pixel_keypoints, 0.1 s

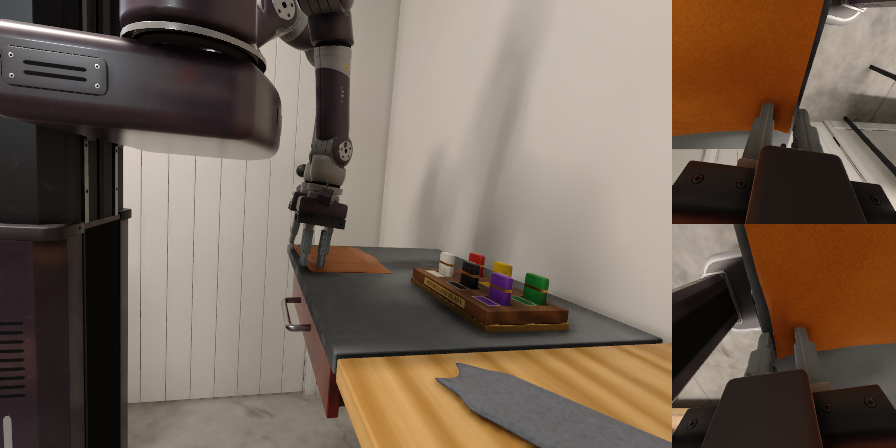R -48 73 684, -18 98 8, 95 16 26, 24. L -99 44 893, -29 96 6, -93 -26 -28, 24. Base. Camera 978, 7 -99 -12

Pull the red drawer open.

R486450495465535495486540496 L474446497454508497469514497 B500500500
